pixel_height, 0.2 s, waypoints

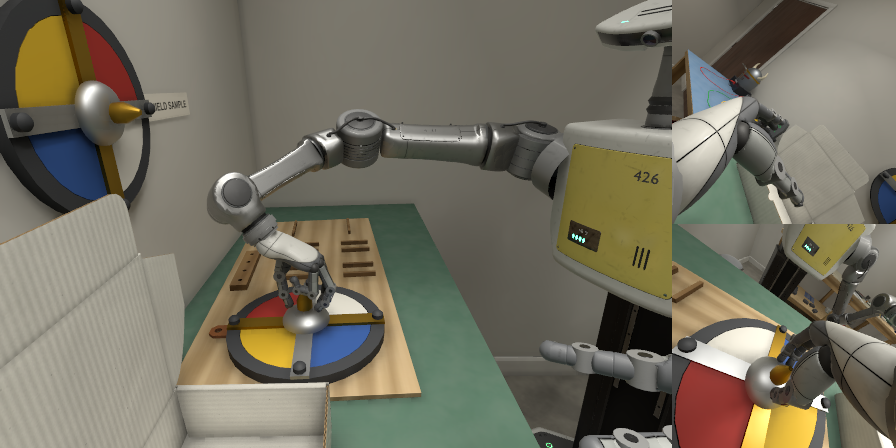R -75 376 620, 0 100 -2, 99 0 -15, 41, tips 14 22 134, 26 80 136, 7 79 135, -11 43 71. L 157 203 204, -94 -2 33, 32 9 94, 104, tips 9 10 133, 25 -112 135, 6 -113 135, -11 -113 131. Base. Camera 452, -1 34 94, 100 4 0

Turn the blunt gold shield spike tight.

R304299078502443501500t500499500m500500500r500500500 L577391249500500500500 B500500500
